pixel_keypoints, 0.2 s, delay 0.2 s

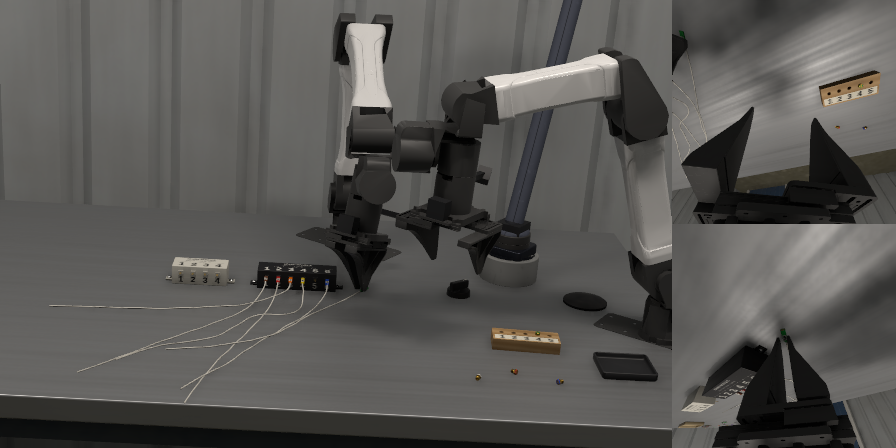R 43 98 1855, -20 97 9, 83 22 -51, 10. L 182 54 1691, -11 94 32, 82 26 -51, 75. Camera 699, 6 -95 -32

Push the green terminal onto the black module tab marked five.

R539476499519578499529582502 L630439500
